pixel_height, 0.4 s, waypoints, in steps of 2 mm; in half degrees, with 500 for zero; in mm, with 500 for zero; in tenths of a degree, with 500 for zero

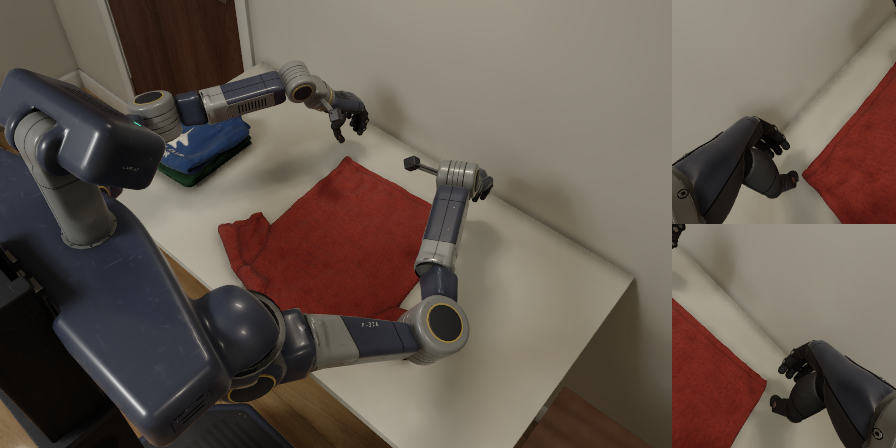R 271 987 886, 4 100 7, 48 -8 88, 34, tips 15 22 124, 21 71 125, 4 72 125, -12 71 122, -27 74 109. L 37 991 1110, 6 100 5, -83 8 -55, 34, tips 15 -22 124, 21 -71 125, 4 -71 125, -12 -71 122, -28 -73 110. Base. Camera 1897, 0 77 64, 100 0 0

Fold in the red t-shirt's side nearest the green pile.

R453203461499495501501t500500500i500500500m500499500r500500500l500500500 L344133458499507501501t500500500i500500500m500500500r500501500l500500500 B500500500
